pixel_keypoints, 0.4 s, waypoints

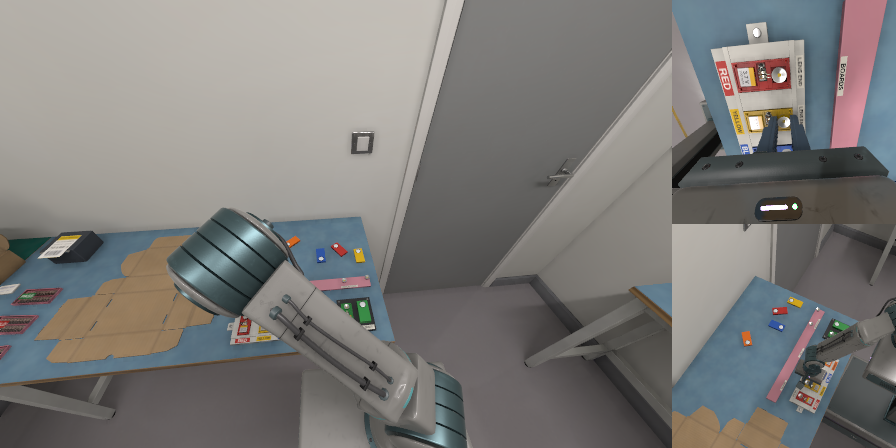R -227 288 726, 0 74 68, -10 -67 73, 17. Base. Camera 734, 0 -73 -68

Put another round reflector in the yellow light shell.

R421602499429643491430620507 B500500500
